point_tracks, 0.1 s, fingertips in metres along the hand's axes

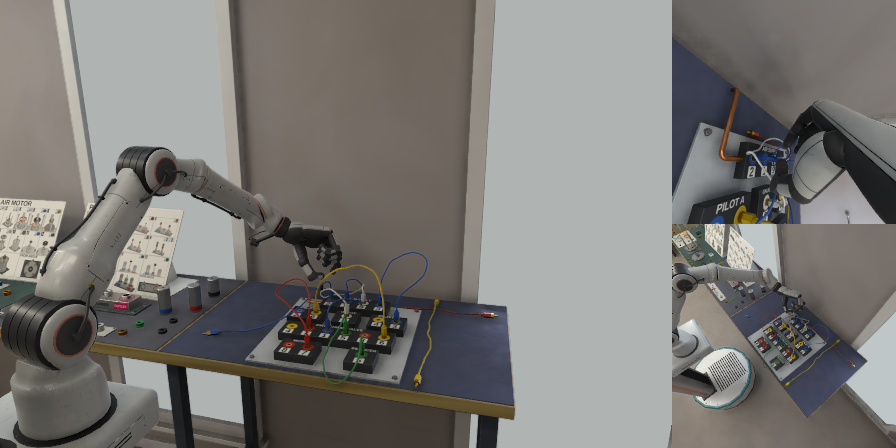R -19 158 1452, 48 86 -17, 71 -27 65, 12, tips 24 43 155, 24 91 157, 8 62 105, -14 57 94, -31 56 84. Base. Camera 1477, -2 -97 -26
0: (309.6, 241.3, 1.473)
1: (324.8, 277.9, 1.441)
2: (332.6, 274.3, 1.462)
3 thumb: (0.024, 0.043, 0.155)
4 index: (0.024, 0.091, 0.157)
5 middle: (0.008, 0.062, 0.105)
6 ring: (-0.014, 0.057, 0.094)
7 little: (-0.031, 0.056, 0.084)
base: (0.000, 0.000, 0.000)

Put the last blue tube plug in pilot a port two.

0: (307.8, 237.1, 1.467)
1: (324.2, 273.5, 1.441)
2: (331.4, 269.7, 1.462)
4 index: (0.025, 0.090, 0.157)
5 middle: (0.008, 0.062, 0.106)
6 ring: (-0.014, 0.057, 0.093)
